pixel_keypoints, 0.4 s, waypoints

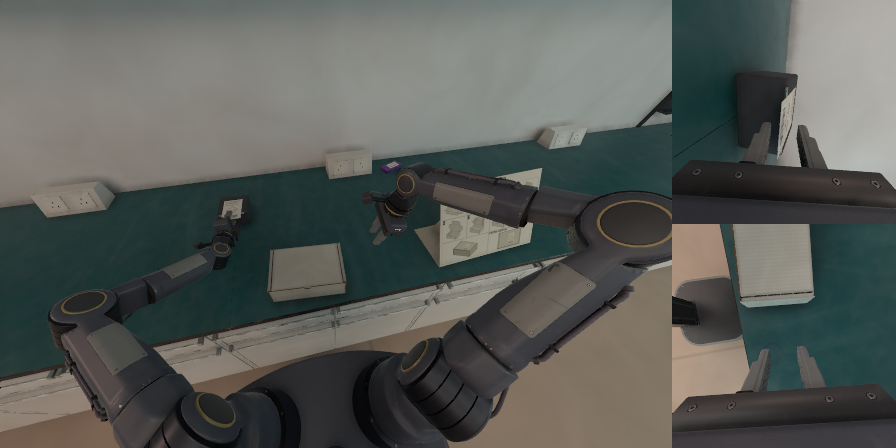R 120 34 677, -27 60 75, -13 -80 59, 33. L -424 -25 904, -19 -58 79, -4 -80 -60, 33. Base. Camera 741, 0 -66 -75

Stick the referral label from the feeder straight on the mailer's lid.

R557477499 L389517502394486513396492491 B500500500
